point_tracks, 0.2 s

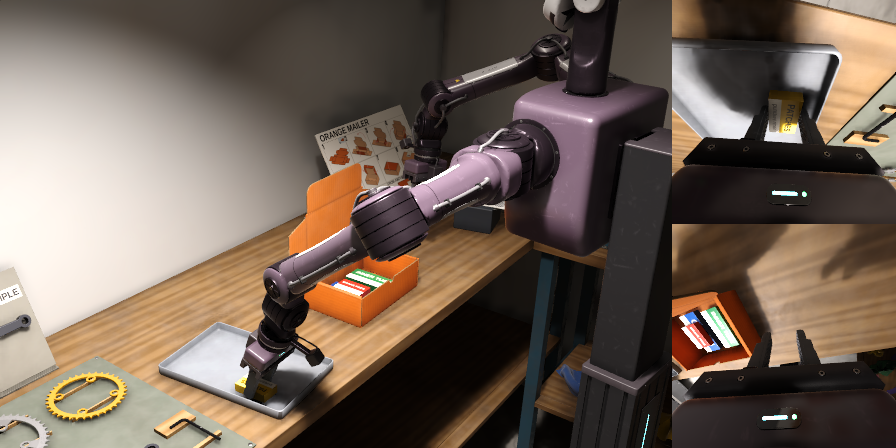R 216 -46 1991, -9 95 30, 77 -12 63, 35. L -151 311 1507, -29 78 55, -54 34 -77, 41. Base. Camera 1770, 1 -91 -41
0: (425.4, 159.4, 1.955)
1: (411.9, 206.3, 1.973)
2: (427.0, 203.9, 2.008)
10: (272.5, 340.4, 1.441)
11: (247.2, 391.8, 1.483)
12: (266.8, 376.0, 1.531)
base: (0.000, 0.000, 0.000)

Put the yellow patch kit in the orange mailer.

0: (425.5, 159.3, 1.955)
1: (412.0, 206.3, 1.973)
2: (427.1, 203.9, 2.008)
10: (272.6, 331.4, 1.436)
11: (248.0, 382.6, 1.480)
12: (266.1, 368.2, 1.523)
